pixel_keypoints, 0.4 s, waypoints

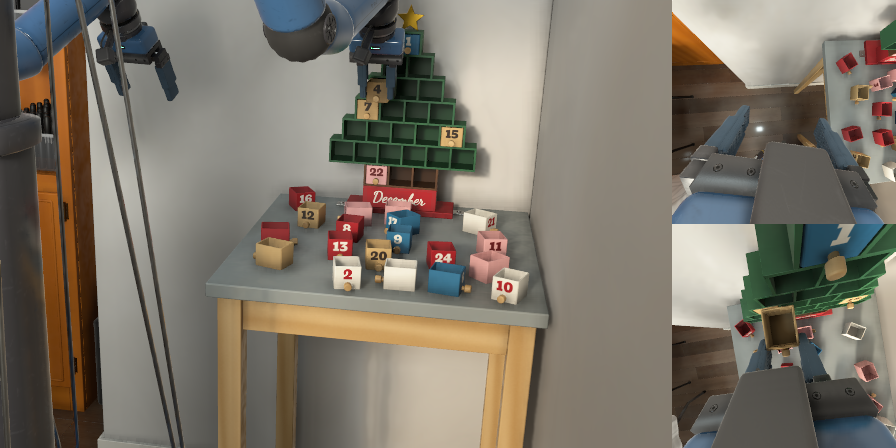R 77 -252 1622, 4 71 71, 99 8 -13, 40. L -344 -246 1576, 16 70 70, 92 14 -36, 94. Base. Camera 1259, 4 -95 -30

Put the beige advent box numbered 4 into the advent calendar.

R541216503527297503555300503 L290214500338301500286293500 B500500500
